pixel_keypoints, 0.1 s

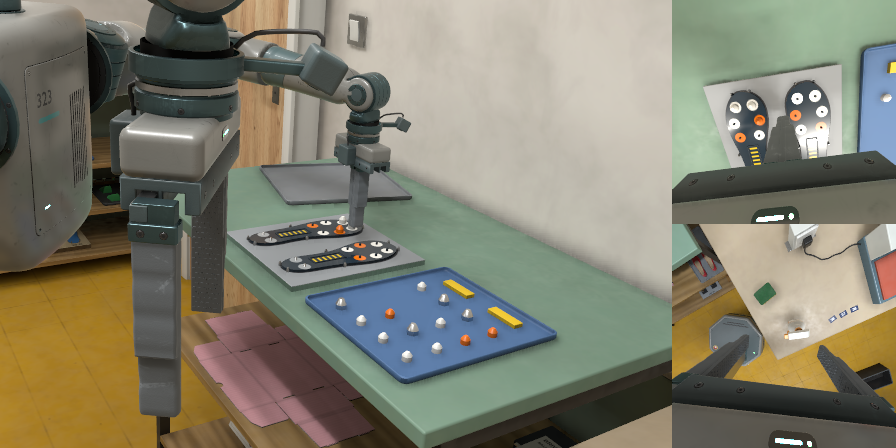R -105 81 535, -7 93 36, -5 35 -93, 128. L 40 -8 1526, -7 93 36, 52 34 -78, 0. Base. Camera 595, 7 -93 -36

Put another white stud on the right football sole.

R352430500 L545423463547516457532504471 B500500500
